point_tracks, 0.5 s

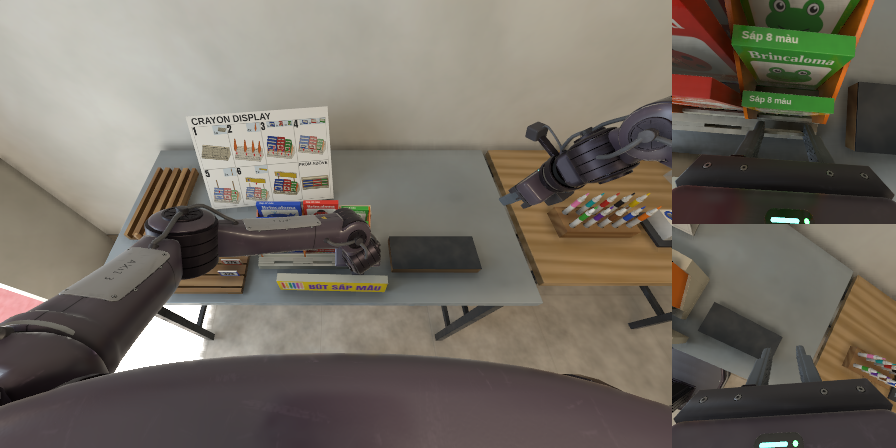R 397 -65 614, 0 17 98, 83 -55 10, 34. L 53 101 794, -1 17 99, 100 1 1, 54. Base. Head 0 57. Camera 774, 0 -54 -84
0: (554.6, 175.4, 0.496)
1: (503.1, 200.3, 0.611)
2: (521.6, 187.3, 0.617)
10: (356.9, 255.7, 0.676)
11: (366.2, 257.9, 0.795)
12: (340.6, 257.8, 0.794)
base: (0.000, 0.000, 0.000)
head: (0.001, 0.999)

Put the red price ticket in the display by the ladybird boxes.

0: (554.5, 175.3, 0.496)
1: (503.0, 200.3, 0.612)
2: (521.5, 187.2, 0.617)
10: (356.9, 255.6, 0.670)
11: (368.4, 257.8, 0.788)
12: (338.4, 257.6, 0.788)
